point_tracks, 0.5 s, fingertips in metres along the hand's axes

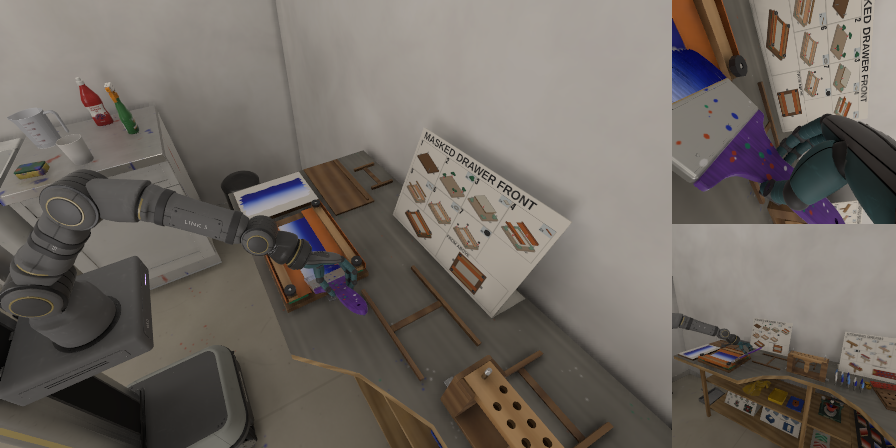R 10 144 679, 37 89 26, 88 -42 20, 27, tips 13 20 104, 18 59 105, 4 61 105. Base. Camera 703, -5 -71 -71
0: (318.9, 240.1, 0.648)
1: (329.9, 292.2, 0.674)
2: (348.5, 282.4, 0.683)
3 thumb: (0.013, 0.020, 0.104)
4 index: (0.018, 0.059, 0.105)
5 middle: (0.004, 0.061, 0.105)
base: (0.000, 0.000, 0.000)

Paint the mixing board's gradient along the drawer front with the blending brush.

0: (324.2, 237.6, 0.594)
1: (339.4, 292.6, 0.621)
2: (353.0, 285.4, 0.628)
3 thumb: (0.016, 0.048, 0.093)
4 index: (0.017, 0.041, 0.099)
5 middle: (0.004, 0.051, 0.102)
